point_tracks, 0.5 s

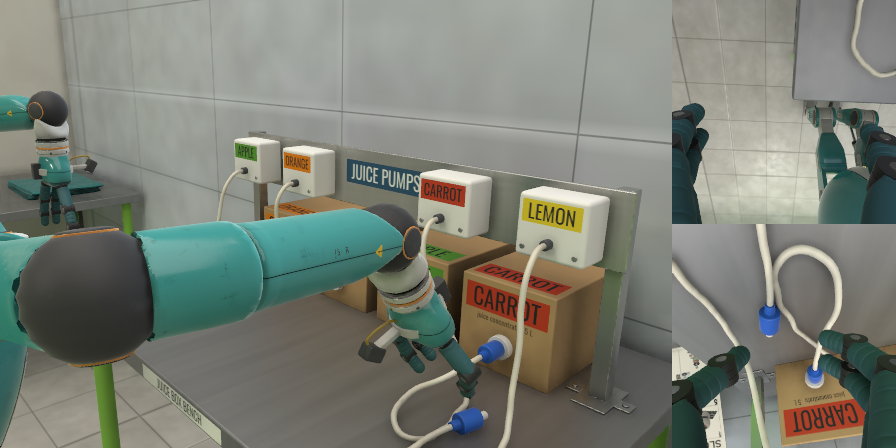R 135 186 743, 36 73 58, -58 -31 76, 58, tips 0 -38 145, 12 37 147, -12 37 146. L -563 3 1212, -1 96 27, 66 21 -72, 126, tips 0 75 145, 12 -74 147, -12 -74 147. Base. Camera 469, 1 -96 -27
0: (415.6, 309.0, 0.674)
1: (465.8, 386.9, 0.713)
2: (421.3, 356.0, 0.772)
3: (0.000, -0.038, 0.145)
4: (0.012, 0.037, 0.147)
5: (-0.012, 0.037, 0.146)
10: (53.8, 166.7, 1.180)
11: (72.8, 232.4, 1.159)
12: (49.5, 217.3, 1.265)
13: (0.000, 0.075, 0.145)
14: (0.012, -0.074, 0.147)
15: (-0.012, -0.074, 0.147)
base: (0.000, 0.000, 0.000)

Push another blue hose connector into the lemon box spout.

0: (416.5, 324.8, 0.665)
1: (466.1, 404.2, 0.704)
2: (421.9, 370.7, 0.763)
5: (-0.012, 0.038, 0.146)
10: (54.0, 166.7, 1.180)
11: (72.9, 232.5, 1.159)
12: (49.6, 217.3, 1.265)
